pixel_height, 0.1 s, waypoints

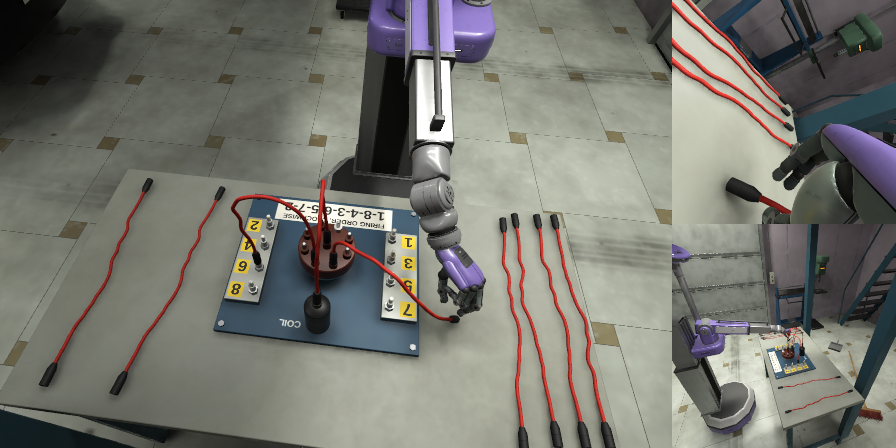R 261 755 333, -14 91 -40, 75 -16 -64, 26, tips 15 27 122, 23 68 123, 6 68 123, -9 32 79, -18 32 71. Base. Camera 823, 2 82 57, 100 -2 0

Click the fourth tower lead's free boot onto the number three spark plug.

R456306069508497497501t500500500i500500500m500500500r500499499l500500501 B500500500
